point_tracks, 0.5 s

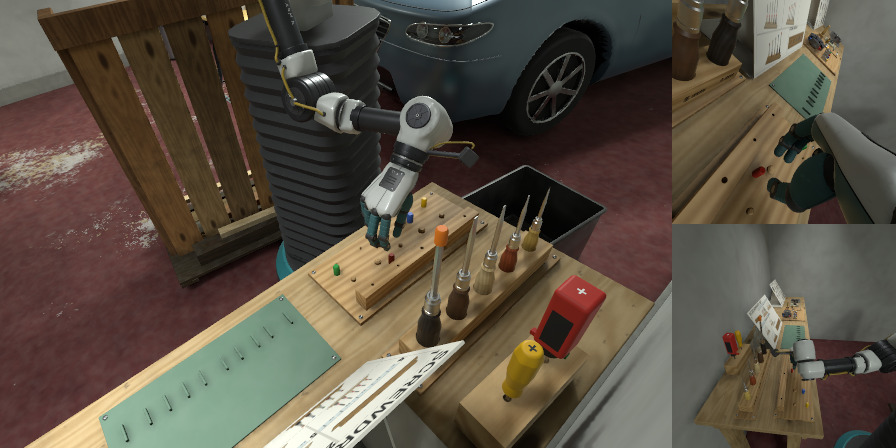R 103 25 745, 4 76 65, -69 49 -54, 26, tips 15 26 124, 24 67 125, 7 67 125, -10 40 66, -21 39 59. Base. Camera 598, -9 -73 -68
0: (392.2, 184.5, 0.668)
1: (396.2, 230.2, 0.758)
2: (381.5, 242.5, 0.733)
3: (0.015, 0.026, 0.124)
4: (0.024, 0.067, 0.125)
5: (0.007, 0.067, 0.125)
6: (-0.010, 0.040, 0.066)
7: (-0.021, 0.039, 0.059)
base: (0.000, 0.000, 0.000)

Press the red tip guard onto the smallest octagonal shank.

0: (393.7, 198.3, 0.682)
1: (396.0, 242.7, 0.769)
2: (384.5, 252.6, 0.750)
3: (0.015, 0.031, 0.124)
4: (0.024, 0.062, 0.125)
5: (0.007, 0.062, 0.125)
